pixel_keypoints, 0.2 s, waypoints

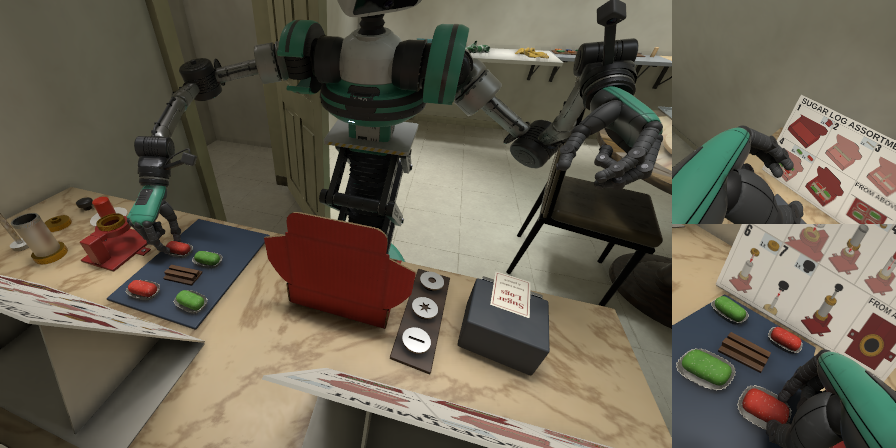R -388 46 733, 20 81 55, -29 59 -76, 12, tips 15 28 125, 15 65 125, 7 44 67, -10 40 59, -21 39 54. L 340 -75 426, -68 73 5, -50 -52 69, 34, tips 15 -22 124, 24 -71 126, 6 -71 125, -10 -40 66, -21 -39 60. Base. Camera 512, 0 -80 -61

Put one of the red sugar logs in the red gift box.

R305453483336515478330523490t500509498i501491498m500500497r500501498l500501498 L810318500724404503770430496t500500500i501500500m500500500r500500499l500500499 B500500500
